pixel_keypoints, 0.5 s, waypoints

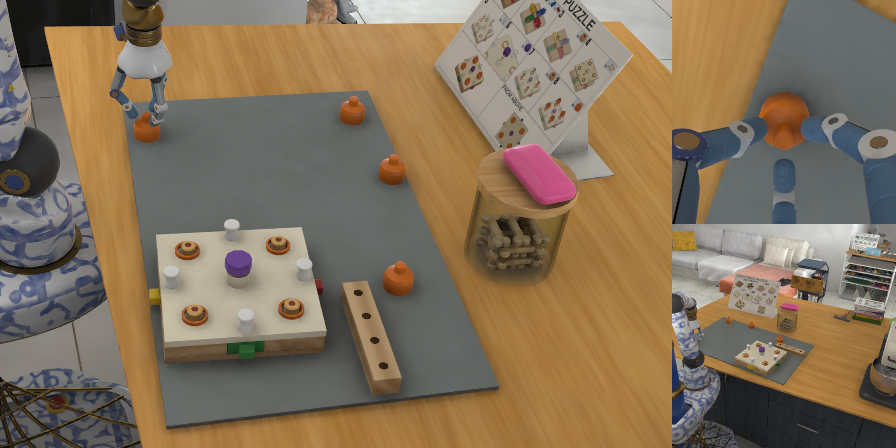R -338 -201 1895, -9 76 64, 99 0 14, 32, tips 0 -23 147, 20 12 146, -22 13 146. Base. Camera 1152, 9 -76 -64

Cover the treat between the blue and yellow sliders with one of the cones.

R309248502301335503321335501t500509500i493495500m505497500 B500500500
